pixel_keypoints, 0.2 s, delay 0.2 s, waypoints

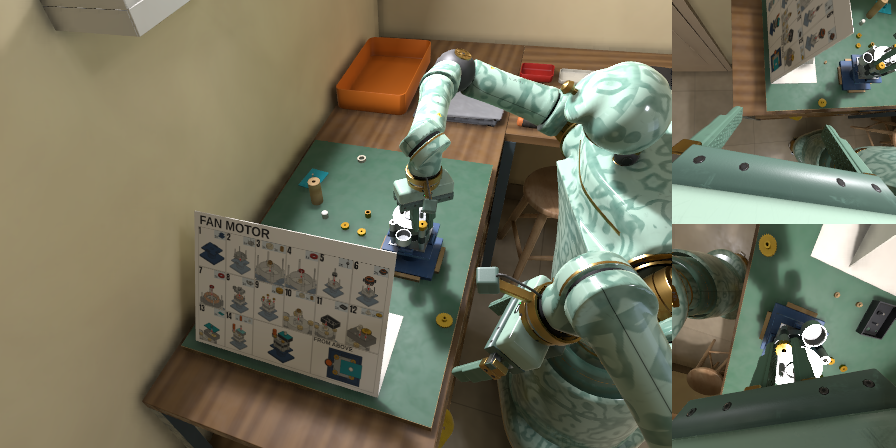R 185 -1 1001, 11 69 72, -97 24 -8, 21. L 202 159 645, -31 41 86, 58 -63 51, 110. Base. Camera 1728, -11 -69 -72

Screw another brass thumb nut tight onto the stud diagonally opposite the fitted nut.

R586435500589498496580497505 L703639500 B500500500
